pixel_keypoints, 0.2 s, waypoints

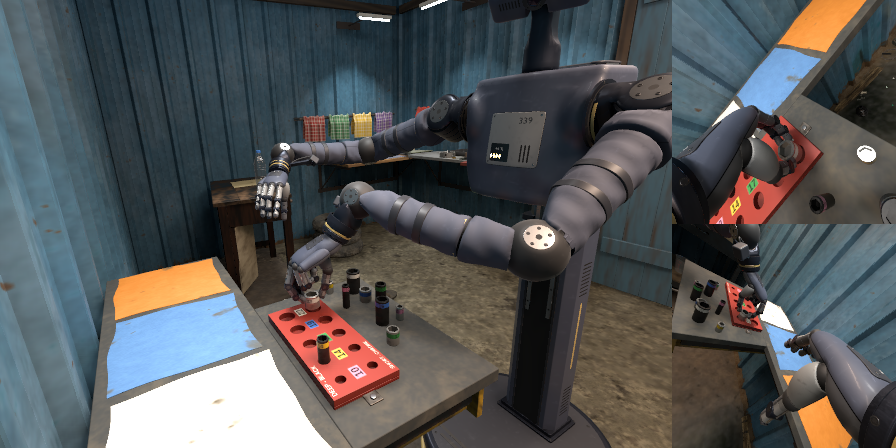R -157 -25 984, 2 100 -5, -10 -5 -99, 96, tips 15 -12 123, 21 106 124, 4 106 125, -13 107 122, -28 104 102. L -51 146 747, 5 96 29, 98 -10 15, 24, tips 14 -27 124, 24 -65 125, 6 -66 125, -10 -43 56, -22 -41 51. Base. Camera 1207, -5 -95 -29

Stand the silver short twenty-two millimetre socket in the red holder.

R442421500t500500500i500500500r500500500l500500500 L470521500482600498467603501t501483495i498510497m500508497r500500500l500500500 B500500500
